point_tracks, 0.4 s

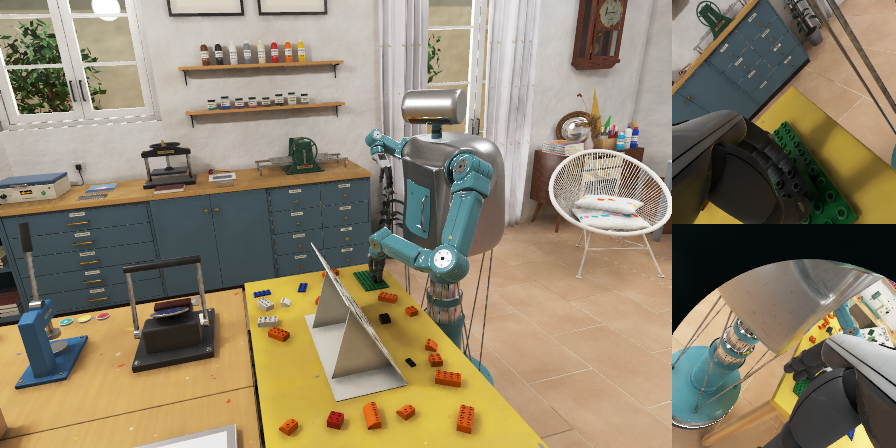R 230 -191 1946, 4 94 32, 26 30 -92, 96, tips 15 -12 123, 21 106 124, 4 106 125. L 159 203 1614, 5 94 34, 22 33 -92, 27, tips 16 -25 124, 21 -67 125, 4 -67 125. Base. Camera 756, -5 -94 -33
0: (384.2, 156.3, 1.907)
1: (379.8, 179.4, 1.999)
2: (389.0, 184.7, 1.893)
3: (0.015, -0.012, 0.123)
4: (0.021, 0.106, 0.124)
5: (0.004, 0.106, 0.125)
10: (375.8, 246.9, 1.573)
11: (378.1, 278.1, 1.593)
12: (374.3, 272.8, 1.636)
13: (0.016, -0.025, 0.124)
14: (0.021, -0.067, 0.125)
15: (0.004, -0.067, 0.125)
base: (0.000, 0.000, 0.000)

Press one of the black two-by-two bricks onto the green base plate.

0: (384.1, 156.3, 1.907)
1: (379.8, 179.4, 2.000)
2: (388.9, 184.7, 1.893)
10: (375.8, 248.5, 1.575)
11: (377.5, 278.7, 1.602)
12: (374.9, 275.1, 1.631)
13: (0.017, -0.051, 0.116)
14: (0.021, -0.050, 0.120)
15: (0.005, -0.058, 0.122)
